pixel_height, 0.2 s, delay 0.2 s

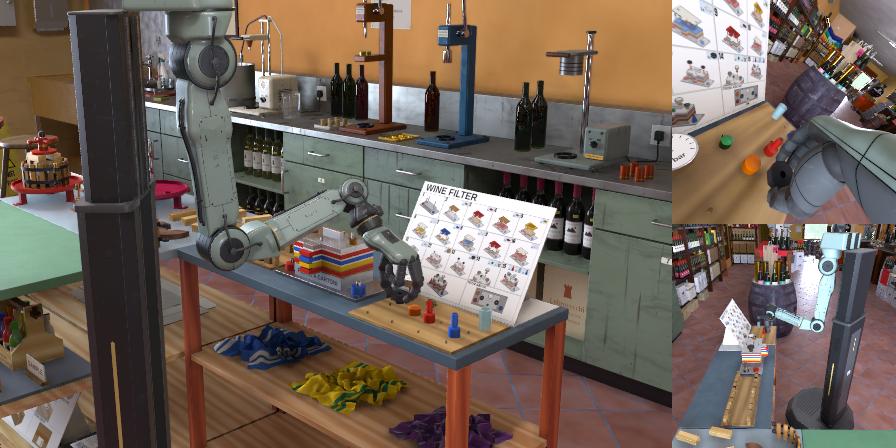R 149 699 1902, 2 100 -3, 80 -3 -60, 37, tips 20 27 149, 30 83 150, 8 83 150, -13 50 71. Base. Camera 763, 0 27 96, 100 1 0

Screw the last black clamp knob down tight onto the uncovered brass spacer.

R390277089502449502485t501518496i499494498m499490497r500501497 B500500500
